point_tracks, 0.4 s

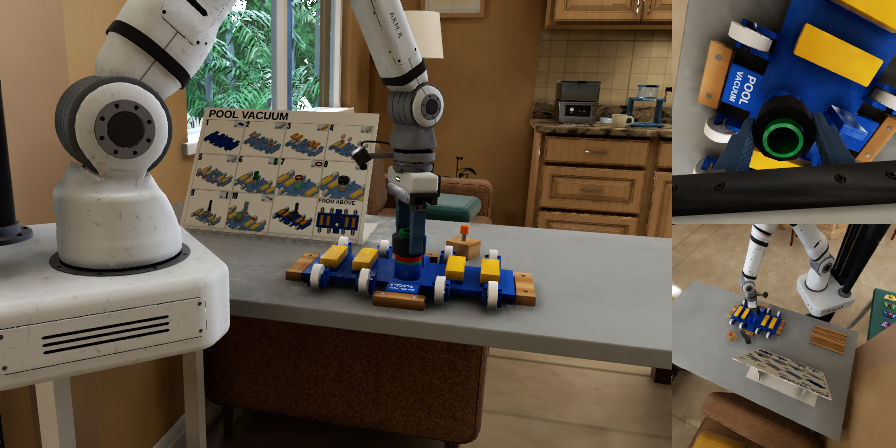R 122 29 1000, -2 97 24, -23 -24 94, 54. Base. Camera 1169, 2 -97 -24
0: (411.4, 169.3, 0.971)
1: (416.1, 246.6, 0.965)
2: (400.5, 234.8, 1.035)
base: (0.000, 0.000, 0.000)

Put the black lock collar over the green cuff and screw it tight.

0: (410.9, 175.6, 0.973)
1: (414.2, 251.7, 0.973)
2: (401.1, 241.4, 1.032)
